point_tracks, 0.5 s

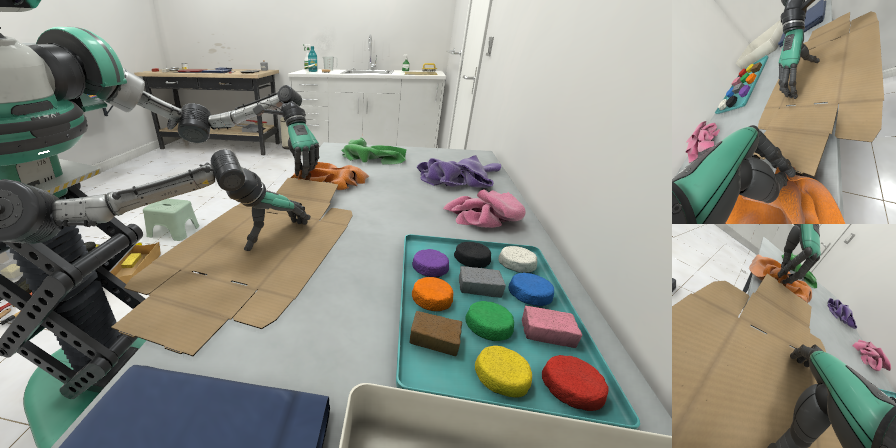R -144 27 810, 3 88 47, 59 -39 70, 96, tips 15 -31 112, 21 123 113, 4 124 112, -13 125 109, -29 119 90. L -109 -155 1027, -1 88 48, -41 -44 80, 0, tips 8 -44 121, 21 -43 123, 5 -56 129, -12 -44 120, -27 -49 109. Base. Camera 1228, 0 -88 -47
0: (267.3, 186.9, 0.754)
1: (254.8, 245.4, 0.770)
2: (290.4, 224.7, 0.851)
3: (0.015, -0.031, 0.112)
4: (0.021, 0.123, 0.113)
5: (0.004, 0.124, 0.112)
6: (-0.013, 0.125, 0.109)
7: (-0.029, 0.119, 0.090)
10: (296.7, 130.4, 0.969)
11: (297.4, 169.9, 1.035)
12: (299.6, 172.1, 1.019)
13: (0.008, -0.044, 0.121)
14: (0.021, -0.043, 0.123)
15: (0.005, -0.056, 0.129)
16: (-0.012, -0.044, 0.120)
17: (-0.027, -0.049, 0.109)
base: (0.000, 0.000, 0.000)

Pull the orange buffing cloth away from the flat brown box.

0: (267.7, 193.5, 0.759)
1: (254.7, 251.3, 0.774)
2: (290.1, 230.5, 0.856)
3: (0.015, -0.026, 0.115)
4: (0.021, 0.122, 0.113)
5: (0.004, 0.123, 0.114)
6: (-0.013, 0.125, 0.110)
7: (-0.030, 0.120, 0.089)
10: (300.3, 129.1, 0.989)
11: (301.1, 167.8, 1.056)
12: (303.3, 169.9, 1.040)
13: (0.019, -0.066, 0.110)
14: (0.018, -0.030, 0.116)
15: (0.005, -0.038, 0.121)
16: (-0.011, -0.044, 0.120)
17: (-0.027, -0.050, 0.109)
base: (0.000, 0.000, 0.001)
